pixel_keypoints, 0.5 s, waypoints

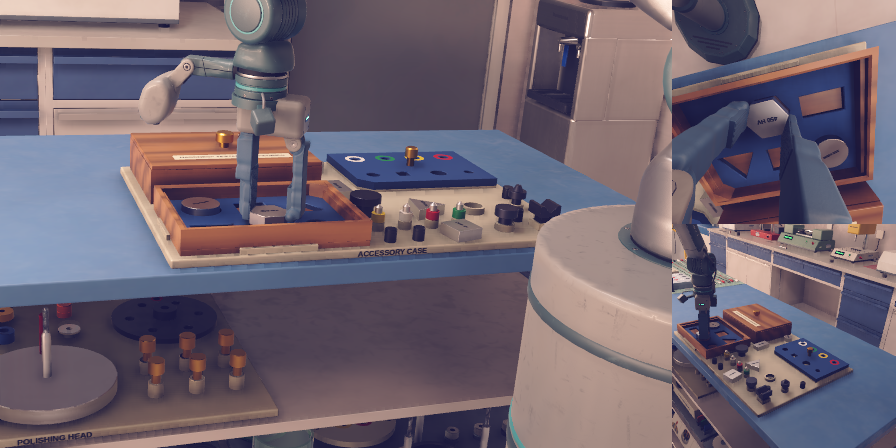R -104 -20 1280, -8 94 33, -98 -14 13, 43. Base. Camera 455, 8 -94 -33

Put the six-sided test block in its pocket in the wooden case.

R421342503436484503396476503 B500501500
